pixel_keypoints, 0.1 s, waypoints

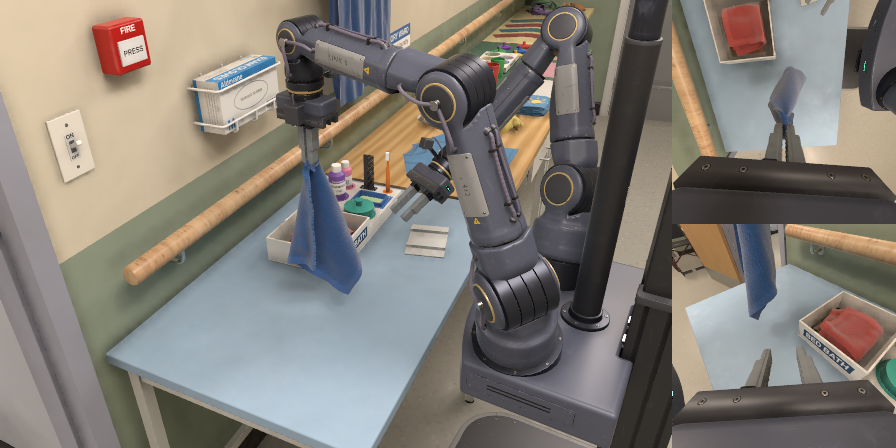R 152 -29 1369, -70 71 -3, -46 -43 78, 34. L -50 -130 1129, 4 86 50, 80 28 -54, 4. Base. Camera 830, -4 -86 -50

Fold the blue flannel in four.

R600426500569486502559474498 L469307500477399502469396499 B500500500
